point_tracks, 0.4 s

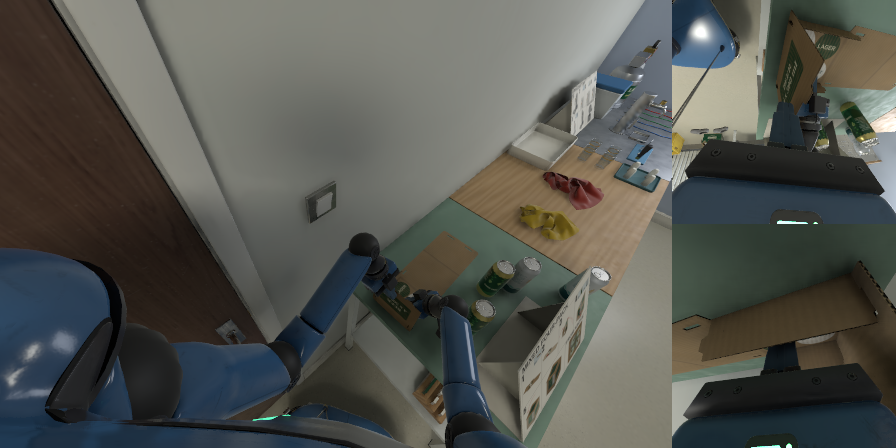R 260 276 945, -29 19 94, -84 41 -34, 0. L 162 207 789, 42 67 62, 68 -68 27, 0. Base. Camera 918, 0 -65 -76
0: (429.2, 304.0, 0.832)
1: (410.2, 299.2, 0.948)
2: (406.0, 302.1, 0.941)
10: (376.6, 270.1, 0.715)
11: (391.7, 290.1, 0.791)
12: (387.5, 295.2, 0.786)
base: (0.000, 0.000, 0.000)

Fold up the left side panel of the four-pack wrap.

0: (428.5, 304.7, 0.835)
1: (409.6, 300.1, 0.951)
2: (405.3, 303.0, 0.943)
10: (391.1, 259.7, 0.716)
11: (401.3, 287.8, 0.781)
12: (396.8, 292.3, 0.772)
